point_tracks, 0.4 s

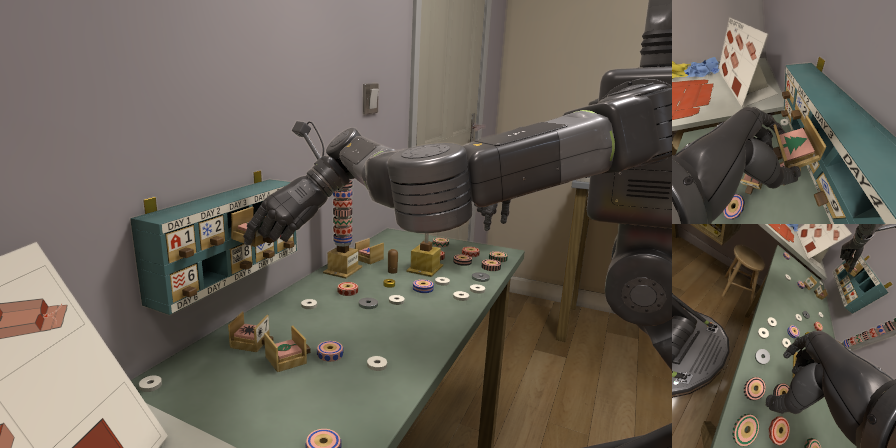R 414 -5 1272, 1 96 29, -73 21 -65, 45, tips 15 6 124, 15 88 125, 6 44 74, -10 40 66, -21 39 59. L -137 19 907, -52 67 53, 52 -25 82, 35, tips 16 -13 124, 16 -80 125, 7 -45 63, -10 -42 56, -22 -42 51. Base. Camera 499, -1 -96 -29
0: (498.5, 175.6, 1.237)
1: (500.9, 218.6, 1.293)
2: (488.1, 223.8, 1.251)
3: (0.015, 0.006, 0.124)
4: (0.015, 0.088, 0.125)
5: (0.006, 0.044, 0.074)
6: (-0.010, 0.040, 0.066)
7: (-0.021, 0.039, 0.059)
10: (291.3, 187.4, 0.843)
11: (269.9, 229.4, 0.929)
12: (251.0, 237.4, 0.885)
13: (0.016, -0.013, 0.124)
14: (0.016, -0.080, 0.125)
15: (0.007, -0.045, 0.063)
16: (-0.010, -0.042, 0.056)
17: (-0.022, -0.042, 0.051)
base: (0.000, 0.000, 0.000)

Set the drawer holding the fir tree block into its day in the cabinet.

0: (498.5, 175.6, 1.237)
1: (500.9, 218.7, 1.293)
2: (488.0, 223.9, 1.251)
10: (286.4, 188.1, 0.850)
11: (263.5, 231.3, 0.929)
12: (249.9, 237.0, 0.897)
13: (0.018, -0.037, 0.120)
14: (0.018, -0.056, 0.120)
15: (0.007, -0.044, 0.063)
16: (-0.011, -0.043, 0.056)
